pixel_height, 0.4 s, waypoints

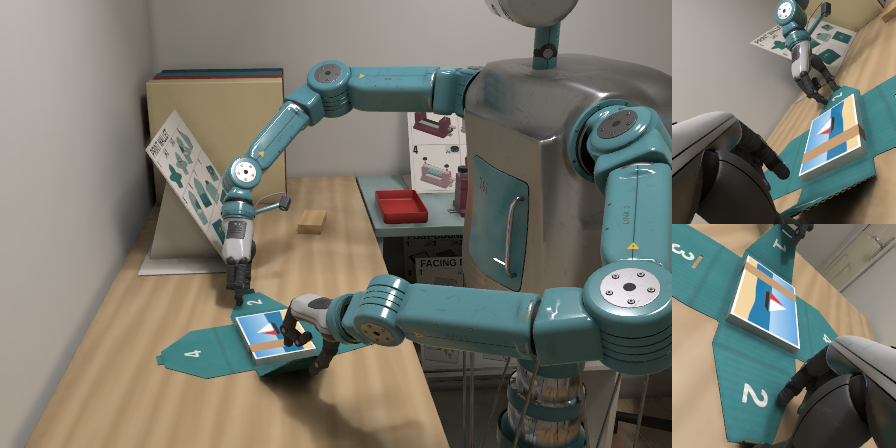R -179 574 1214, 0 100 0, -9 0 -100, 28, tips 15 16 124, 15 75 125, 7 44 75. L -52 531 914, -28 92 28, 65 40 -65, 27, tips 15 -18 124, 15 -76 125, 6 -43 74. Base. Camera 590, 0 34 94, 100 0 0

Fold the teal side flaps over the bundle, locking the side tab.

R243293013503500500499t500501500i500503500m500500500 L288306102500500500499t500500500i500500500m500500500 B500500500
